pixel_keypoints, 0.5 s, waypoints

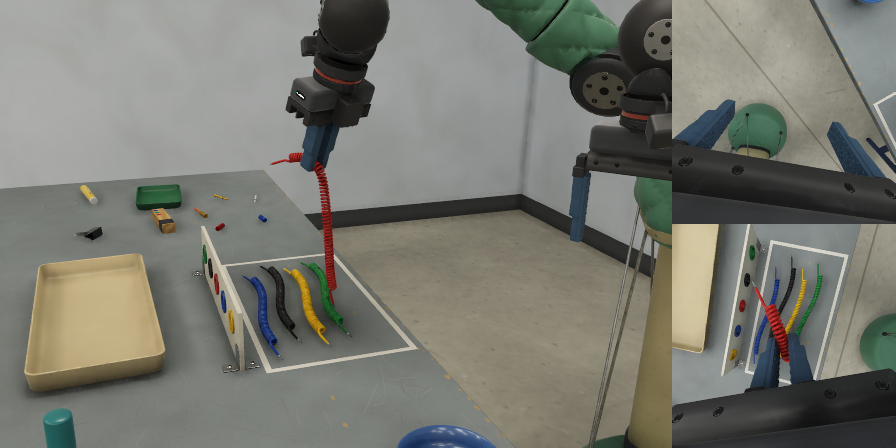R -30 -90 956, -25 80 55, 73 -22 65, 12. L 320 16 727, 0 95 32, -85 -17 50, 110. Camera 459, 1 -95 -32

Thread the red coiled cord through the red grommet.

R463294429425414433439407435 L813355501
